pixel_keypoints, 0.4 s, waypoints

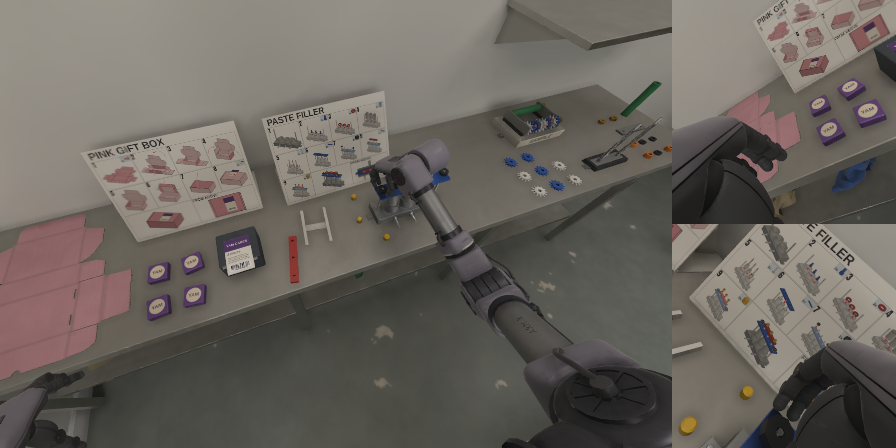R 144 -112 813, 1 53 85, -57 -69 44, 37, tips 15 21 124, 23 73 125, 5 73 125, -11 40 66, -27 38 59. L -456 326 456, 0 53 85, 56 70 -44, 96, tips 15 12 123, 26 -105 124, 5 -106 125, -16 -106 122, -40 -102 103. Base. Head -34 58. Camera 775, 0 -53 -85

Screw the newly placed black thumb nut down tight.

R551402498553446511537442487t500500500i500499500m500500500r500500500l500500500 L165788500243831500236730500 B500500500
